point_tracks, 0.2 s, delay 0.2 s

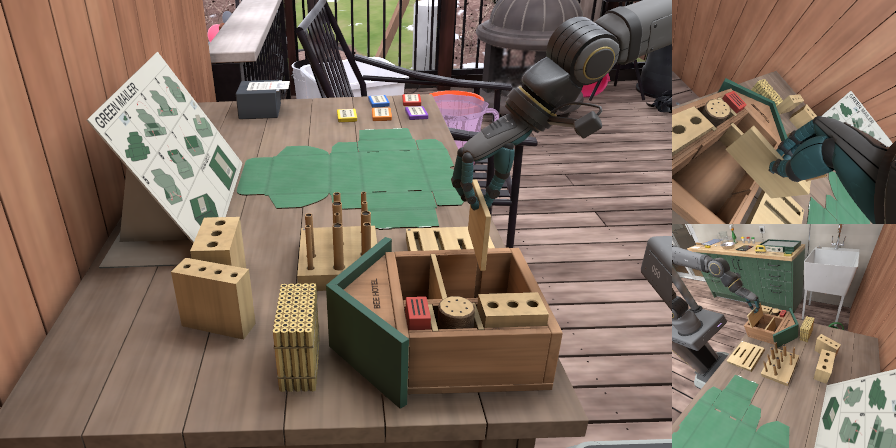R 192 -32 801, 3 87 49, -100 3 0, 2, tips 13 33 105, 17 47 105, 3 47 105. Base. Camera 1400, -3 -87 -49
0: (488.8, 111.5, 0.742)
1: (488.7, 198.8, 0.801)
2: (471.9, 199.3, 0.801)
3: (0.013, 0.033, 0.105)
4: (0.017, 0.047, 0.105)
5: (0.003, 0.047, 0.105)
base: (0.000, 0.000, 0.000)

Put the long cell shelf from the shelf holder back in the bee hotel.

0: (504.7, 130.0, 0.719)
1: (502.5, 218.5, 0.778)
2: (486.9, 219.0, 0.778)
3: (0.014, 0.047, 0.099)
4: (0.017, 0.038, 0.102)
5: (0.004, 0.042, 0.103)
